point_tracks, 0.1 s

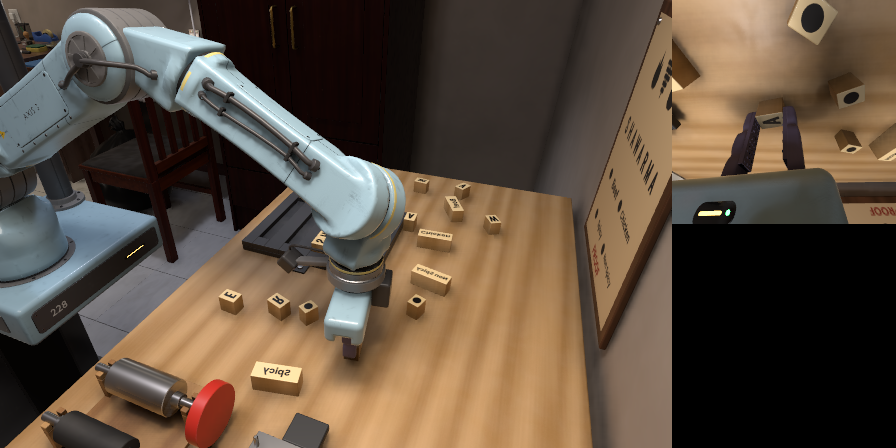R 24 137 568, 0 84 54, 22 -52 82, 27. Base. Camera 449, -1 -84 -54
0: (355.3, 254.2, 0.504)
1: (350.0, 341.4, 0.549)
2: (356.5, 315.4, 0.587)
base: (0.000, 0.000, 0.000)

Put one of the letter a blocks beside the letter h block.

0: (355.1, 243.9, 0.496)
1: (350.4, 330.8, 0.545)
2: (355.8, 309.4, 0.577)
